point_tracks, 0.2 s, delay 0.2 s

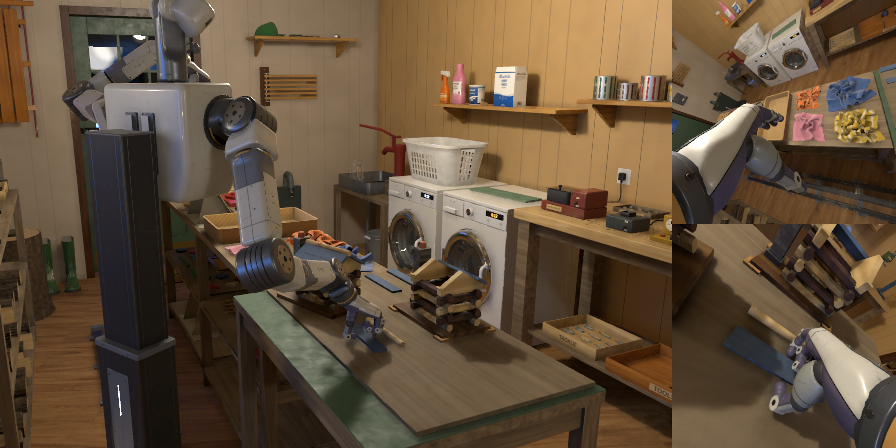R 75 306 1624, 0 97 23, 92 -9 37, 29, tips 16 17 107, 16 77 108, 6 44 74, -10 40 66, -21 39 59. L -452 -405 2029, 0 97 23, -58 19 -79, 96, tips 15 12 123, 21 -106 124, 4 -106 125, -13 -107 122, -28 -104 102. Base. Camera 685, 0 -97 -23
0: (363.5, 295.1, 1.597)
1: (354.9, 339.0, 1.615)
2: (371.4, 336.0, 1.634)
3: (0.016, 0.017, 0.107)
4: (0.016, 0.077, 0.108)
5: (0.006, 0.044, 0.074)
6: (-0.010, 0.040, 0.066)
7: (-0.021, 0.039, 0.059)
10: (197.5, 64.6, 2.001)
11: (186.1, 102.3, 1.983)
12: (212.3, 101.2, 2.075)
13: (0.015, 0.012, 0.123)
14: (0.021, -0.106, 0.124)
15: (0.004, -0.106, 0.125)
16: (-0.013, -0.107, 0.122)
17: (-0.028, -0.104, 0.102)
base: (0.000, 0.000, 0.000)

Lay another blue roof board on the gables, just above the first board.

0: (363.4, 296.8, 1.597)
1: (354.8, 340.7, 1.616)
2: (371.4, 337.7, 1.634)
3: (0.016, 0.017, 0.106)
4: (0.016, 0.078, 0.108)
10: (197.4, 64.6, 2.001)
11: (186.1, 102.3, 1.982)
12: (212.3, 101.2, 2.075)
